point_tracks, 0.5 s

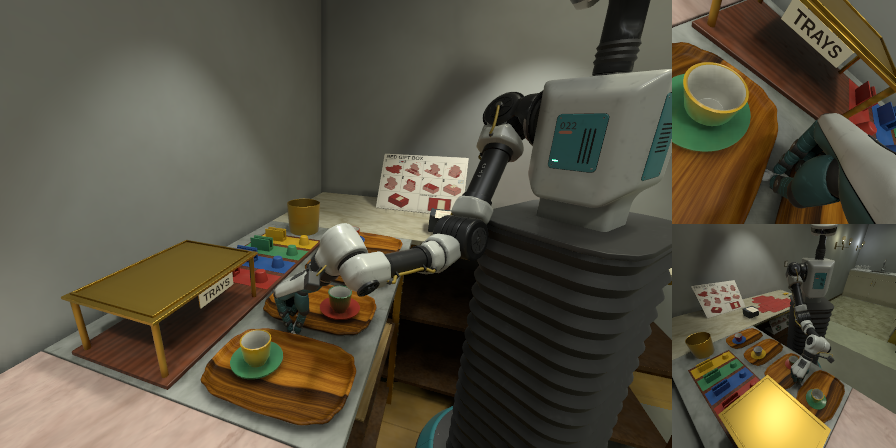R -93 220 672, -1 95 31, -94 -12 33, 0, tips 15 38 125, 16 53 126, 6 44 74, -10 40 66, -21 39 60. Base. Camera 445, 2 -95 -32
0: (290.4, 275.0, 0.635)
1: (296.3, 326.1, 0.669)
2: (288.0, 324.0, 0.675)
3: (0.015, 0.038, 0.125)
4: (0.016, 0.053, 0.126)
5: (0.006, 0.044, 0.074)
6: (-0.010, 0.040, 0.066)
7: (-0.021, 0.039, 0.060)
base: (0.000, 0.000, 0.000)

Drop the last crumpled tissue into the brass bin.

0: (289.9, 269.3, 0.631)
1: (295.7, 321.0, 0.664)
2: (287.4, 319.0, 0.671)
3: (0.016, 0.050, 0.122)
4: (0.018, 0.043, 0.122)
5: (0.006, 0.044, 0.072)
6: (-0.010, 0.040, 0.064)
7: (-0.021, 0.039, 0.058)
